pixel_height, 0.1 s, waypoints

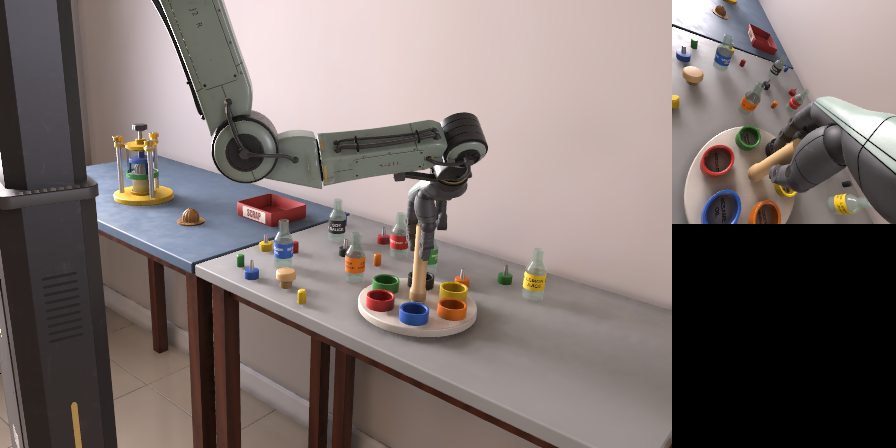R 178 426 1138, 1 100 1, -10 -1 99, 24, tips 20 35 149, 31 78 150, 8 77 150, -13 48 80. Base. Camera 561, 1 32 95, 100 -4 0

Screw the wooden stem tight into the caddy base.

R421245135499463501497t500502499i500497500m500497500r500500500 B500500501
